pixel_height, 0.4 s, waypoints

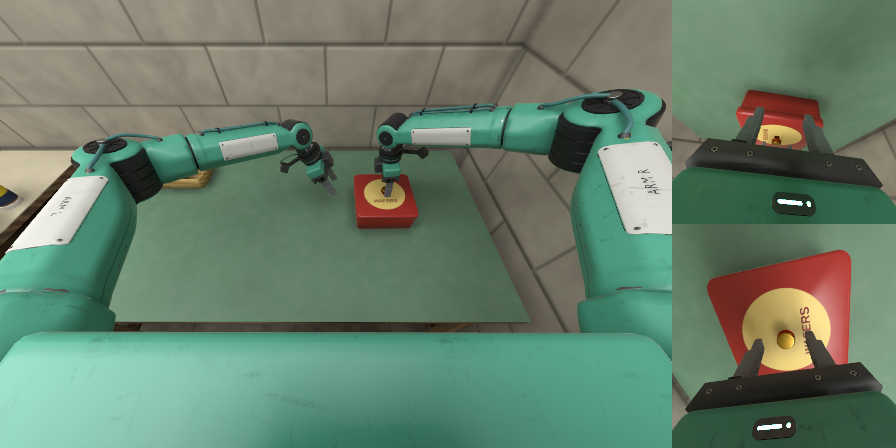R 172 551 550, 9 100 1, 1 1 -100, 62. L -10 534 543, 47 88 0, 0 0 100, 58. Base. Head 0 54. Camera 664, 0 82 58, 100 0 0

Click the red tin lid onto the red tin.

R387178149500501501503 L328185144499500501504 B500501500
